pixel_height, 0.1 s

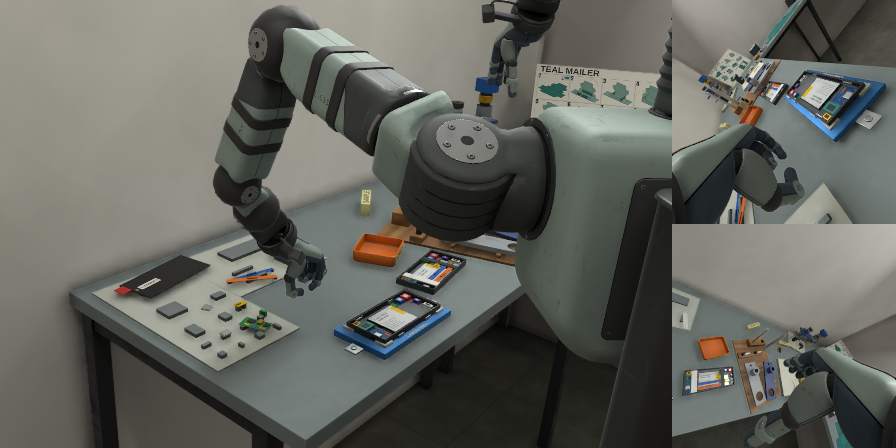R 289 216 1161, 0 100 0, -9 0 100, 81, tips 13 -10 103, 18 89 104, 3 90 105, -11 90 102. L -23 559 1038, 2 100 -1, -65 1 -76, 7, tips 15 -25 89, 15 -53 90, 5 -36 62, -8 -34 55. Base. Camera 618, 2 38 92, 100 -5 0

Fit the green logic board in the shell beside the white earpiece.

R502084402500500500500 L298294058498517499497t500496499i501505498m500499500r500501500 B500500500
